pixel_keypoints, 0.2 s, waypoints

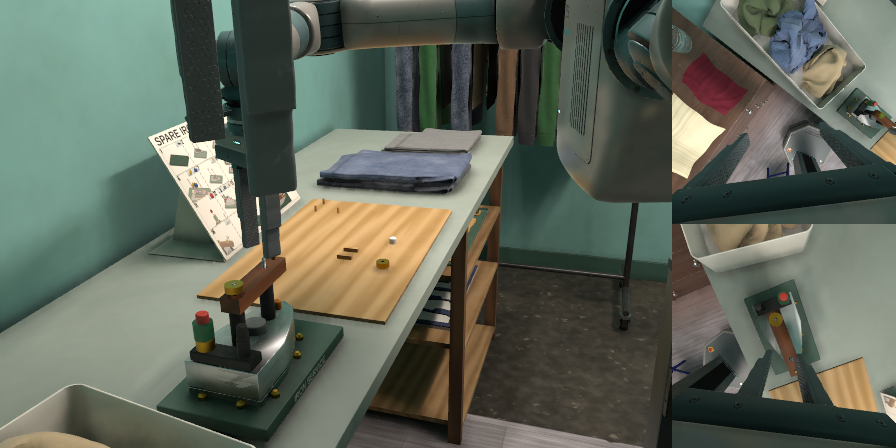R -107 27 956, 4 94 35, -64 -25 73, 43. L -62 -49 408, 4 93 36, -41 -31 86, 128. Base. Camera 565, -4 -93 -35

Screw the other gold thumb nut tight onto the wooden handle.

R451394574473512579440502562 L377101501368346501438421501 B500500500
